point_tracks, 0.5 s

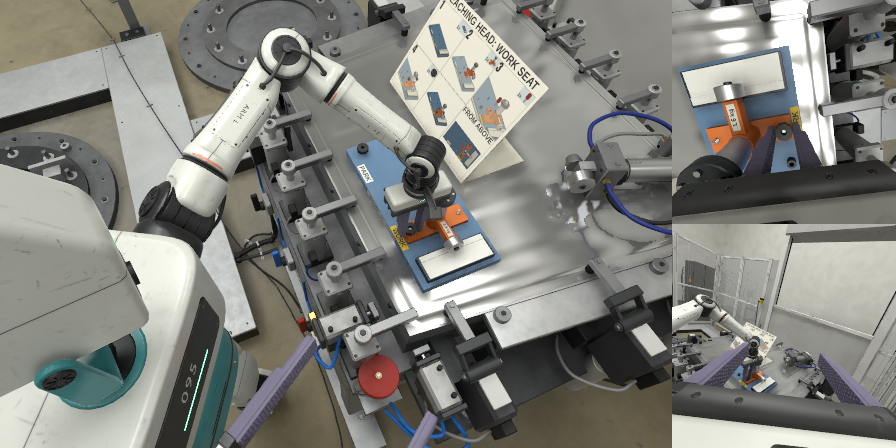R 26 161 437, 57 -67 47, 82 40 -42, 128. L 172 9 1025, 4 51 86, -94 31 -15, 31. Base. Camera 939, -3 -52 -86
0: (285.7, 503.7, 0.380)
1: (302.3, 346.9, 0.467)
2: (429.0, 430.0, 0.406)
10: (415.2, 198.3, 0.922)
11: (398.8, 230.5, 1.021)
12: (419.1, 223.6, 1.029)
base: (0.000, 0.000, 0.000)

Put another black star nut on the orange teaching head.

0: (285.6, 504.4, 0.380)
1: (302.2, 347.3, 0.467)
2: (429.0, 430.6, 0.406)
10: (410.3, 183.4, 0.918)
11: (392.1, 219.8, 1.014)
12: (416.2, 208.1, 1.028)
